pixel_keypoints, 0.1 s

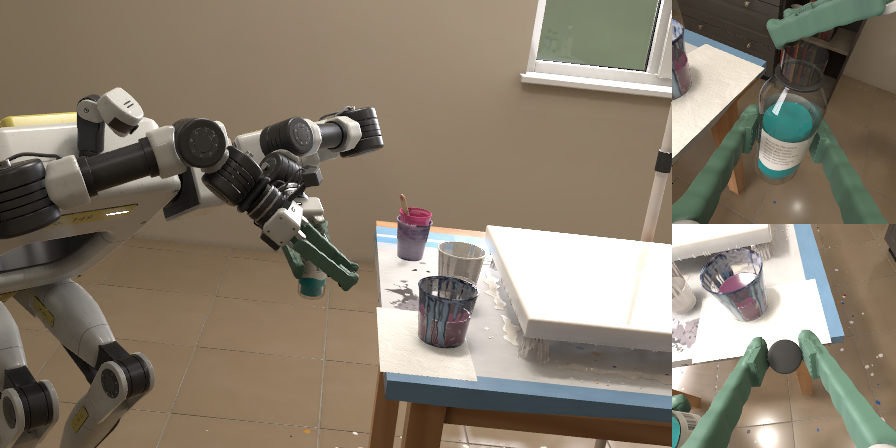R 18 83 1473, 74 64 20, -2 32 -95, 30. L -39 77 1599, 28 69 -66, -93 4 -36, 44. Camera 673, 10 -94 -31

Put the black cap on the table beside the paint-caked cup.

R476537499532592496534606503 L483474501487543502517541502
